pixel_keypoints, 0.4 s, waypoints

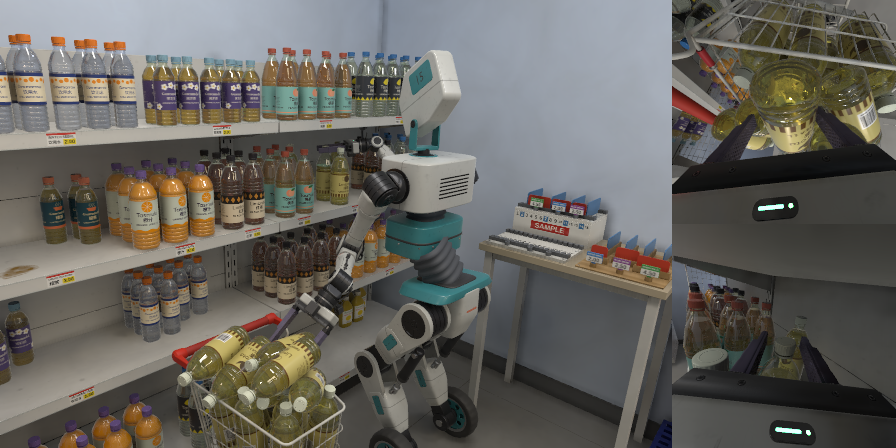R -71 -337 2172, -98 11 -13, -16 -28 95, 60. L -144 370 1411, -61 76 -22, 73 44 -52, 106. Base. Camera 1423, 3 -96 -28

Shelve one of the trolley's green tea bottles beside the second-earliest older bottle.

R509384500 L475639499460701506440675491 B500500500
